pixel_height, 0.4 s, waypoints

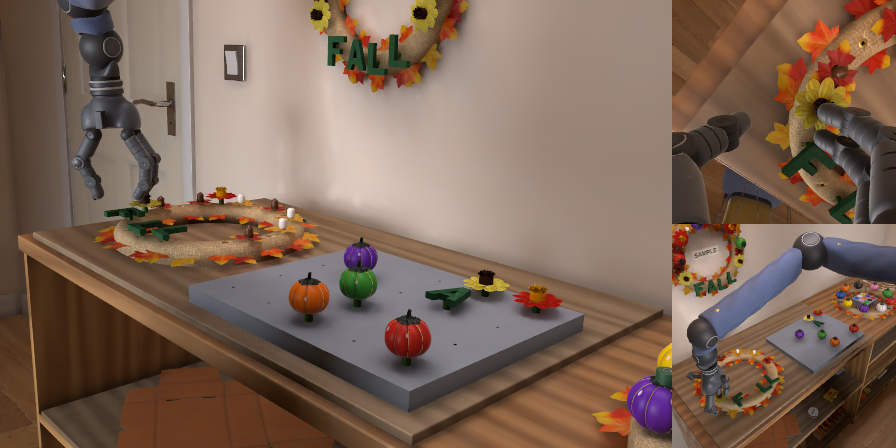R -408 278 1364, 7 100 2, 99 -7 -13, 65, tips 0 -44 176, 15 43 176, -15 44 178. Camera 372, 1 24 97, 100 -3 0

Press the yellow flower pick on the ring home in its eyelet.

R118182104499500504504t500498501i500504505m500500500
